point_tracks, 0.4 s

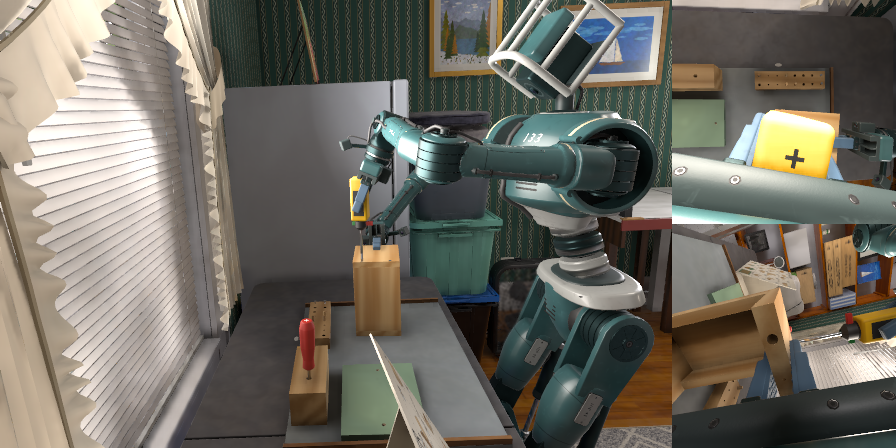R 113 77 1346, -9 26 -96, -6 -97 -25, 15. L 58 -47 1220, -33 89 31, 23 -24 94, 42. Base. Camera 1351, -4 -97 -23
0: (376.2, 238.3, 1.461)
1: (376.0, 256.7, 1.350)
2: (375.6, 244.8, 1.341)
10: (375.2, 159.6, 1.183)
11: (360.4, 201.8, 1.249)
12: (355.7, 206.8, 1.191)
base: (0.000, 0.000, 0.000)

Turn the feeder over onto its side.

0: (372.2, 227.5, 1.455)
1: (376.7, 243.4, 1.343)
2: (377.7, 236.5, 1.337)
10: (365.9, 150.0, 1.134)
11: (349.8, 195.1, 1.192)
12: (346.8, 199.1, 1.143)
